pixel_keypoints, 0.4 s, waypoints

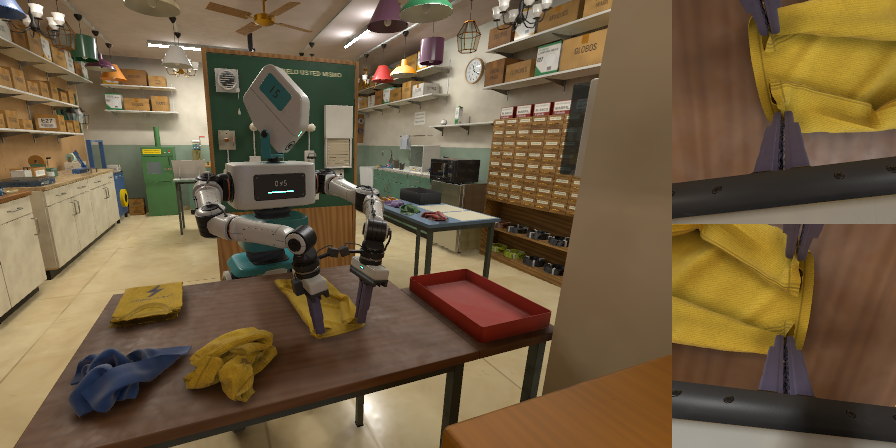R -46 281 896, 15 94 31, 44 21 -87, 3. L 70 269 954, -15 98 16, -44 -21 87, 4. Base. Camera 1306, 0 -97 -24

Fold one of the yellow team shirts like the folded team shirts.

R472580500480637496481641504 L530564500521621496524625504
